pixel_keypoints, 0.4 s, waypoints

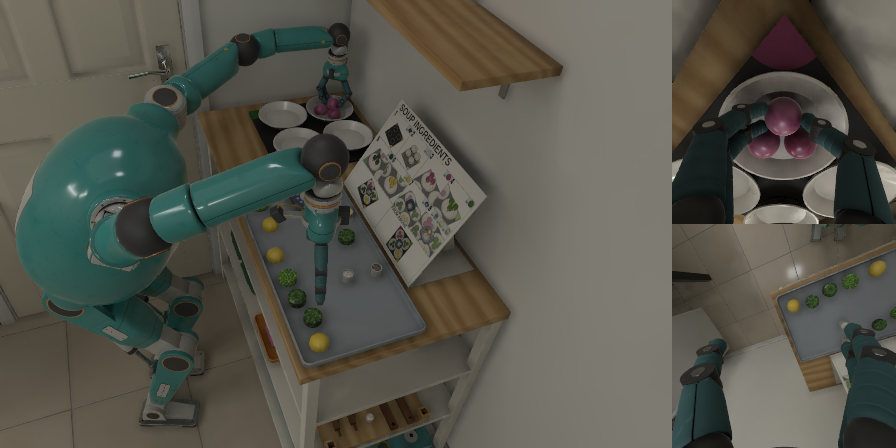R -32 70 975, -7 72 70, -7 -70 71, 126, tips 0 -75 146, 12 74 147, -12 74 147. L -8 -420 1862, -7 71 70, 90 34 -26, 34, tips 0 26 145, 12 -25 146, -12 -26 147. Base. Camera 1039, 7 -72 -69

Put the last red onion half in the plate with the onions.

R485484500 L499270503505322502489314504t500502500i500499500m500499500
